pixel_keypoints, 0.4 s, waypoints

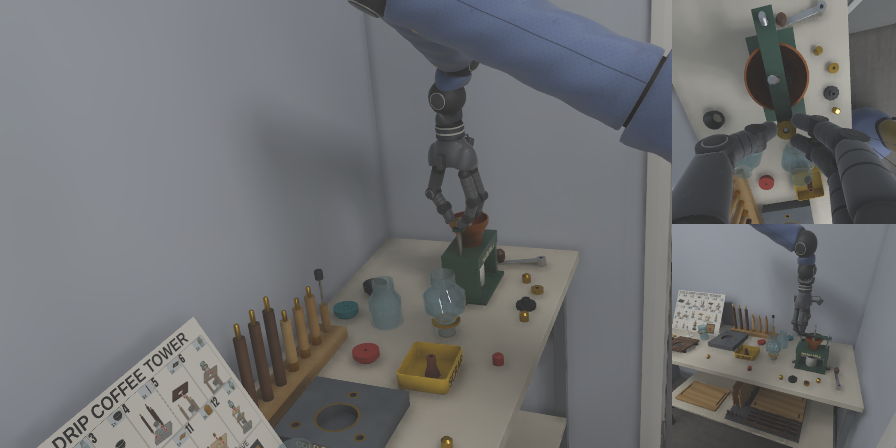R 262 -18 1643, 14 92 38, 75 15 -64, 16, tips 0 -20 176, 15 19 178, -15 19 178. Base. Camera 1620, -13 -92 -37

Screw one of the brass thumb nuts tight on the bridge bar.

R615408501619484499620489502t500509497i500494498m500492497 B500500500
